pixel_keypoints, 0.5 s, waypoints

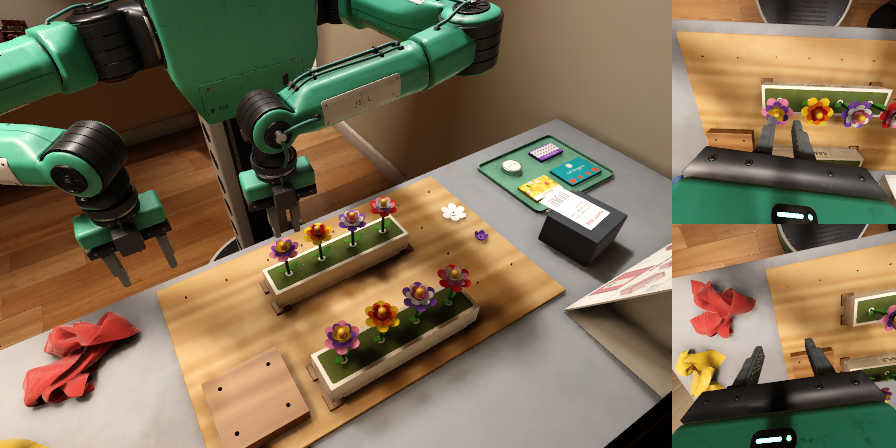R -290 68 670, 5 71 71, 87 -38 32, 60. L -87 4 752, 4 71 70, 93 -28 23, 24. Base. Camera 709, -5 -71 -70

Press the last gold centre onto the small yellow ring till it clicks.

R281480500285581499340548501 L459406510478488502453491516 B500500500
